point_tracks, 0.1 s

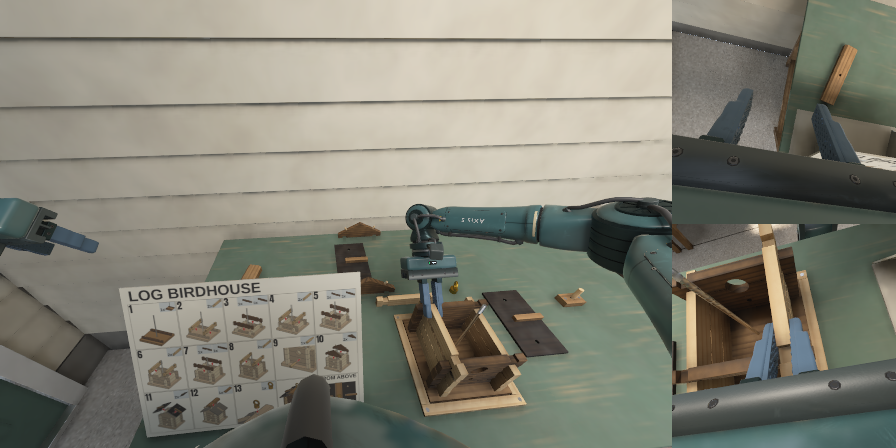R 214 192 495, 6 99 -12, -100 5 -7, 13. L -457 38 378, -3 41 91, 100 -4 6, 63. Base. Head -5 38. Camera 590, 0 -79 -62
0: (425.8, 255.3, 0.509)
1: (438.9, 309.4, 0.496)
2: (424.4, 310.6, 0.494)
10: (-43.1, 214.0, 0.268)
11: (90.1, 244.5, 0.380)
12: (37.9, 246.9, 0.375)
base: (0.000, 0.000, 0.000)
head: (-0.088, 0.664)

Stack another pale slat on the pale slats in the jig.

0: (425.9, 255.0, 0.509)
1: (435.9, 309.2, 0.497)
2: (427.2, 310.0, 0.495)
10: (-43.1, 213.9, 0.268)
11: (90.0, 244.4, 0.380)
12: (37.8, 246.8, 0.375)
